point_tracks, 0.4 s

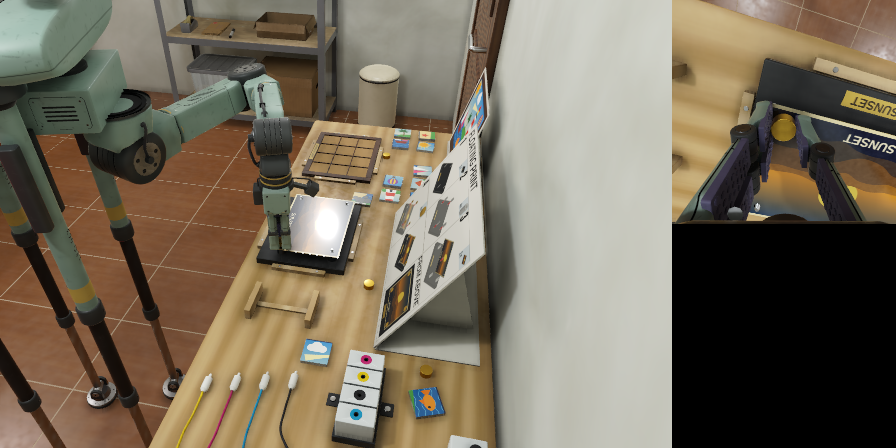R -121 29 1090, -1 78 62, -7 -62 78, 20. Base. Camera 757, 1 -78 -62
0: (276.0, 191.0, 1.015)
1: (279.3, 242.5, 1.074)
2: (279.6, 230.7, 1.105)
base: (0.000, 0.000, 0.000)

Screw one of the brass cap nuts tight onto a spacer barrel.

0: (275.9, 191.0, 1.015)
1: (273.7, 239.4, 1.082)
2: (285.1, 233.6, 1.097)
